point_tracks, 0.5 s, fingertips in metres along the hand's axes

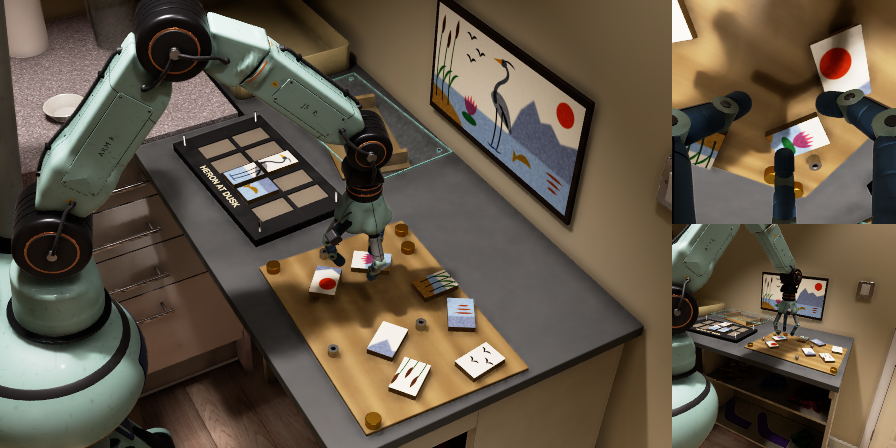R 45 62 1629, -1 77 64, -44 -58 68, 56, tips 0 -36 146, 31 18 146, -31 18 146. Base. Camera 1171, 0 -77 -64
0: (362.7, 205.0, 1.552)
1: (371.0, 272.5, 1.603)
2: (350.8, 245.8, 1.655)
3 thumb: (0.000, -0.036, 0.146)
4 index: (0.031, 0.018, 0.146)
5 middle: (-0.031, 0.018, 0.146)
base: (0.000, 0.000, 0.000)

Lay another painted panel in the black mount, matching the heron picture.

0: (394.0, 256.8, 1.475)
1: (404.3, 325.1, 1.527)
2: (376.8, 297.5, 1.576)
3 thumb: (0.000, -0.037, 0.146)
4 index: (0.031, 0.018, 0.147)
